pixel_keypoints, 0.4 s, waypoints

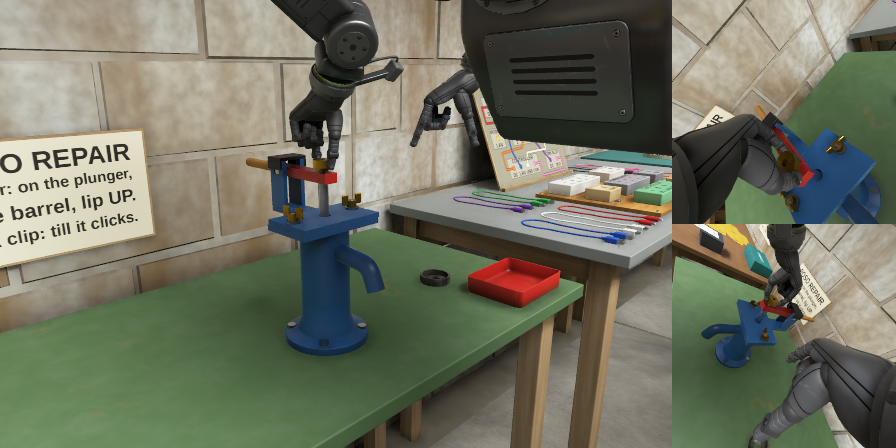R 179 -138 854, 2 96 27, -99 -2 13, 60, tips 12 -10 103, 13 88 104, 5 36 62, -8 34 55, -18 33 50. L -20 -97 789, 2 97 26, 52 21 -83, 14, tips 14 -20 104, 13 -56 105, 5 -37 57, -8 -33 51, -17 -34 46. Base. Camera 414, -2 -96 -27

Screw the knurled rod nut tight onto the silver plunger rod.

R609263500631375500579375501t500500500i500500500m500500500r500500499l499500499 L484285496483406504487403492t500485496i501513496m500500497r500500497l500500497 B500500500
